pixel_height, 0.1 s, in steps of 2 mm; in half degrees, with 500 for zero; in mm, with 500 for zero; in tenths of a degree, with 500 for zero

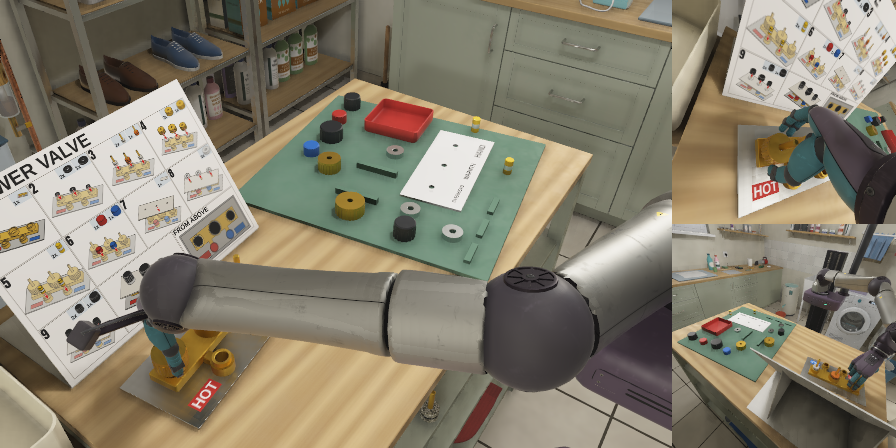R -234 657 514, 1 100 -1, -50 2 86, 57, tips 15 10 124, 24 81 125, 6 82 125, -10 41 63, -22 40 56. Base. Camera 1577, 0 64 77, 100 0 0

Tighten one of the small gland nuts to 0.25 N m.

R169348459501445501499t500502500r500500501l500500502 B500500500
